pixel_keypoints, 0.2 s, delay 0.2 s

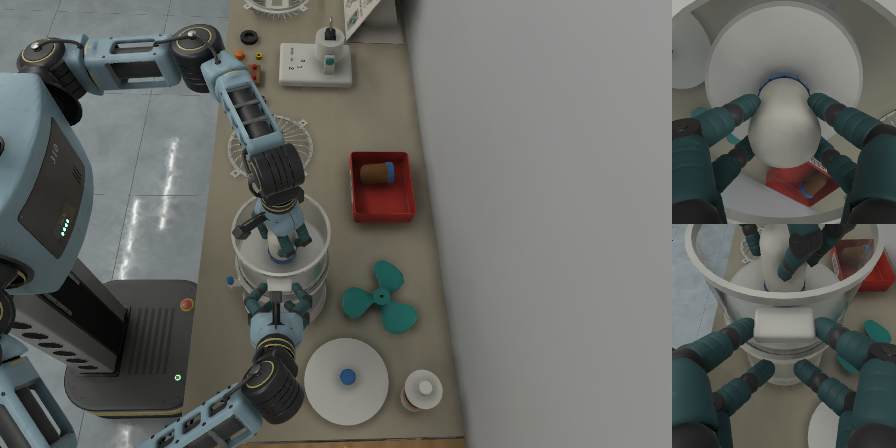R -101 131 857, -6 -44 90, 100 0 7, 39, tips 19 -27 131, 19 28 131, -19 16 129, -19 -15 129. L -103 25 914, -7 48 87, -65 -69 33, 33, tips 20 24 130, 19 -24 130, -19 -26 130, -19 27 130. Base. Camera 1100, 7 -49 -87

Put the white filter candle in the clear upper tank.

R440675500430608500455608499t500514496i502479494m500493497r500507497 L444470502427516491464521513t499511501i500489501m500490501r500509501 B500500500
